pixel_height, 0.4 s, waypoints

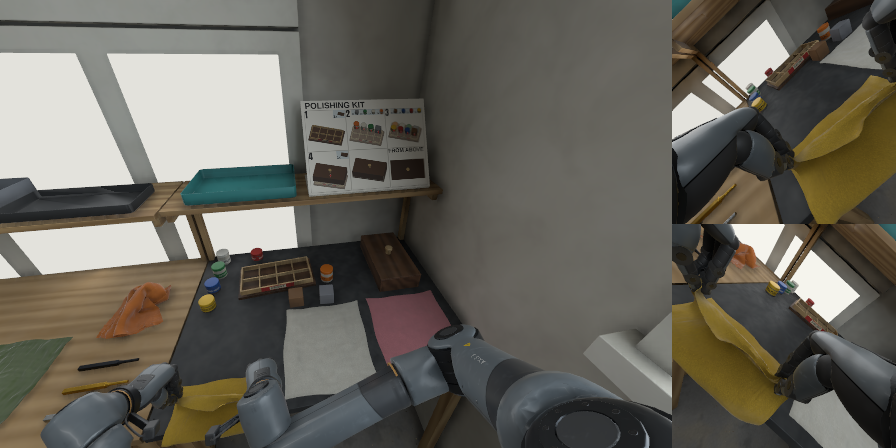R -180 671 303, -4 100 9, -33 -10 94, 0, tips 16 39 124, 24 52 125, 6 53 126, -13 47 121. L -382 662 292, 0 100 10, 0 10 -100, 0, tips 17 -41 123, 24 -51 125, 6 -49 126, -13 -47 121. Base. Head -25 32. Camera 720, 0 53 85, 100 0 0

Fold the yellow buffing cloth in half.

R261389044488499495500t504530486i498480491m500489495r500500500 L176392051487500500500t504474488i498518492m500510495r500499500
